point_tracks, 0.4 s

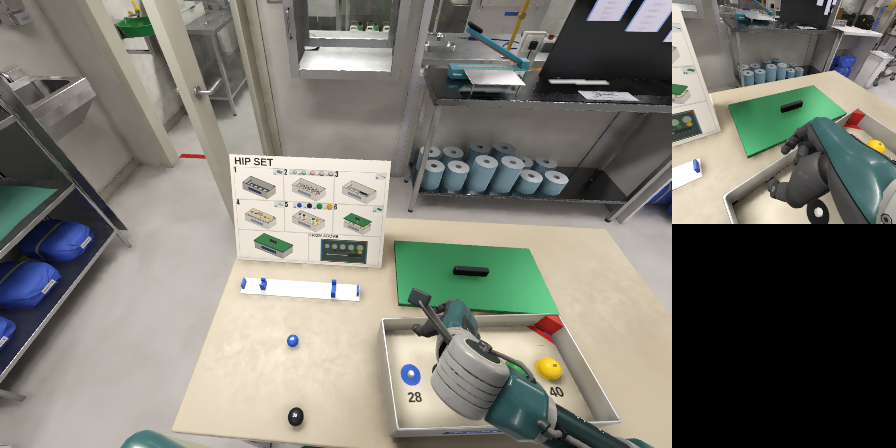R 182 192 571, -28 33 90, 79 -45 42, 24, tips 15 20 124, 15 74 126, 7 43 74, -10 41 66, -21 39 60. Base. Camera 692, 0 -67 -74
0: (467.6, 316.3, 0.463)
1: (418.2, 324.9, 0.561)
2: (432.6, 312.1, 0.580)
3: (0.015, 0.020, 0.124)
4: (0.015, 0.074, 0.126)
5: (0.007, 0.043, 0.074)
6: (-0.010, 0.041, 0.066)
7: (-0.021, 0.039, 0.060)
base: (0.000, 0.000, 0.000)

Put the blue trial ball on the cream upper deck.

0: (412.9, 299.2, 0.490)
1: (369.4, 314.0, 0.579)
2: (380.3, 298.1, 0.602)
5: (0.007, 0.043, 0.073)
6: (-0.010, 0.041, 0.065)
7: (-0.021, 0.040, 0.059)
